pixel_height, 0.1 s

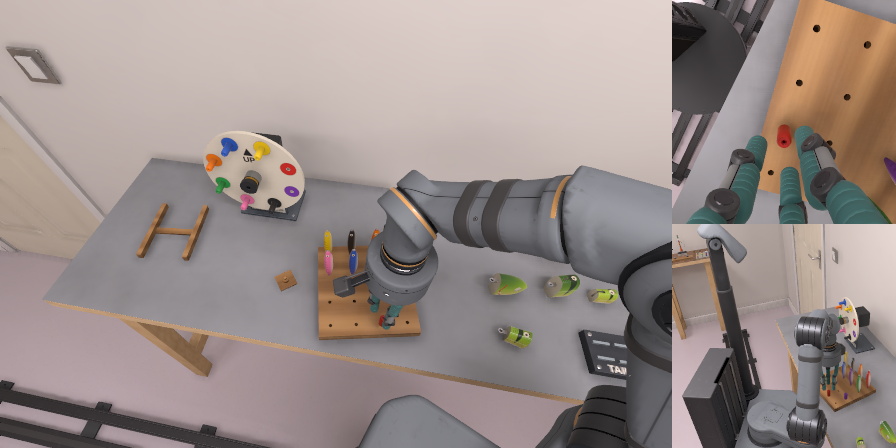R 93 588 244, 0 100 0, -88 0 48, 29. Base. Camera 668, 0 79 61, 100 0 0

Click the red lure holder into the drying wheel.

R384311077500500500500 B500500500
